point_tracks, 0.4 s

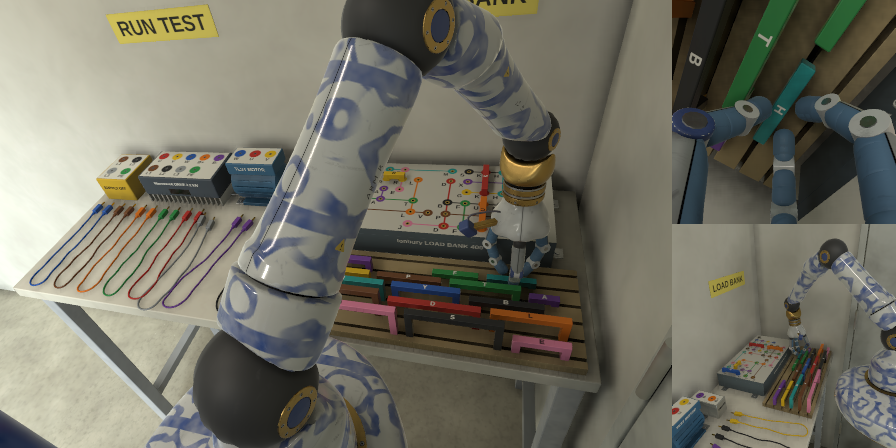R 304 81 758, 13 82 55, 29 -56 77, 21, tips 0 -19 147, 16 9 147, -16 9 147. Base. Camera 645, -17 -72 -67
0: (519.9, 211.6, 0.692)
1: (512.8, 278.4, 0.742)
2: (512.5, 262.7, 0.774)
3: (0.000, -0.019, 0.147)
4: (0.016, 0.009, 0.147)
5: (-0.016, 0.009, 0.147)
base: (0.000, 0.000, 0.000)

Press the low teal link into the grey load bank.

0: (519.0, 215.2, 0.700)
1: (512.1, 276.9, 0.758)
2: (512.0, 269.1, 0.774)
3: (0.000, -0.018, 0.147)
4: (0.009, 0.005, 0.147)
5: (-0.011, 0.006, 0.147)
